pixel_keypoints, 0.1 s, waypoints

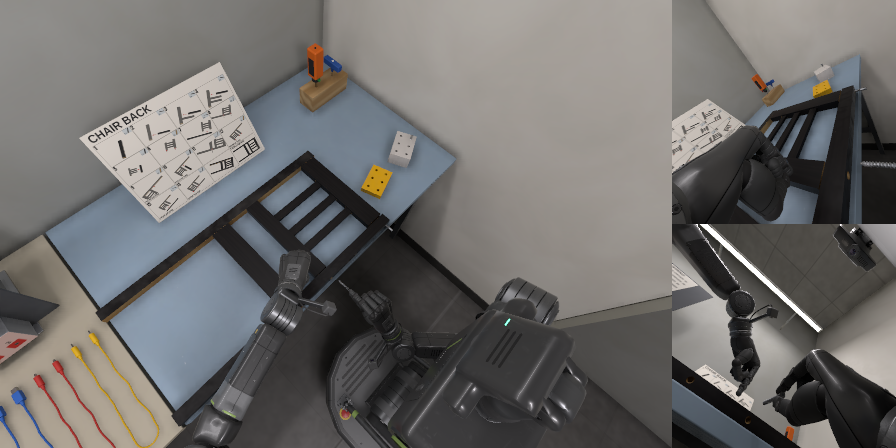R 50 196 894, -70 -66 26, 3 -39 -92, 0, tips 16 38 124, 17 54 126, 6 45 63, -10 43 56, -22 42 51. L -84 116 898, 5 11 99, -8 99 -10, 0, tips 21 -44 80, 17 -48 125, 6 -44 75, -10 -41 66, -22 -39 60. Base. Camera 930, 7 -42 -90

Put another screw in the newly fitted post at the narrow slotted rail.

R543651520512607523513604515t502509497i500491497m500500500r500500500l500500500 L462561501469565501470555501t500501501i499500500m500500500r500500500l499500500 B500500500
